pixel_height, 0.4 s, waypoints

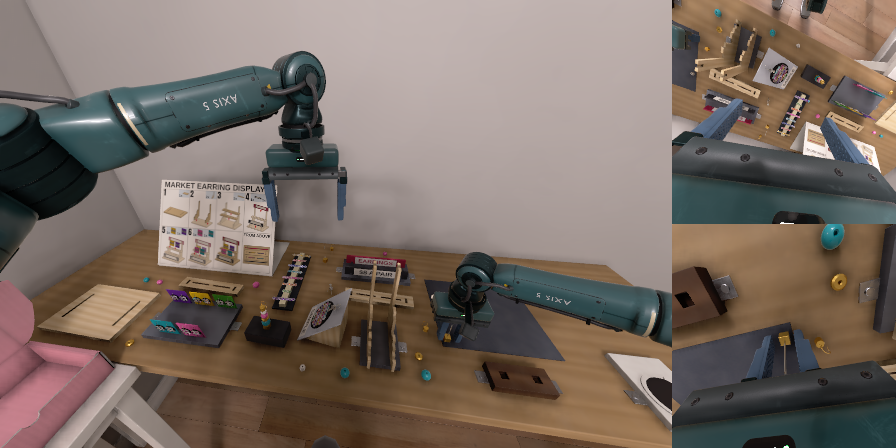R 276 515 329, 0 100 0, -99 0 15, 28. L -52 199 369, 0 100 0, -100 0 -4, 110. Base. Camera 538, 0 52 86, 100 0 0

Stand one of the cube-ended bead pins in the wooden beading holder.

R448334023500500500480 B500500500
